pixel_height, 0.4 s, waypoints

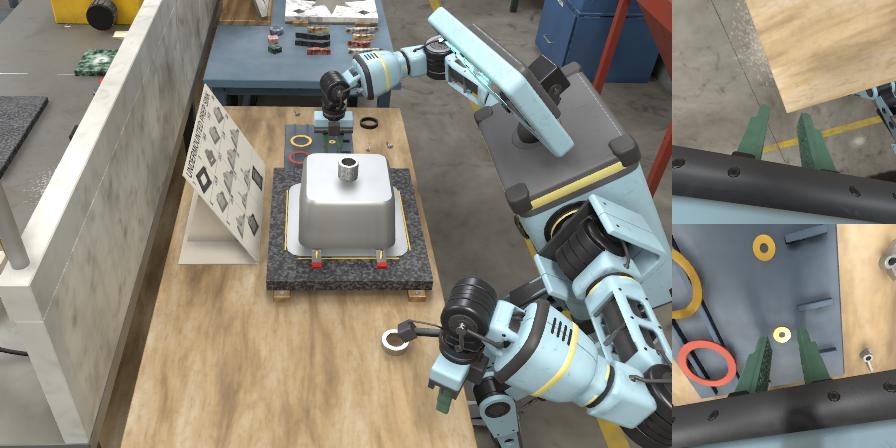R 25 1044 1615, 0 100 1, 100 0 4, 29. L 214 886 641, 0 100 0, 50 0 87, 31. Base. Camera 1076, 2 63 77, 100 -3 0

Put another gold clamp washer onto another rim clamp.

R331154015 L447395190 B500500500
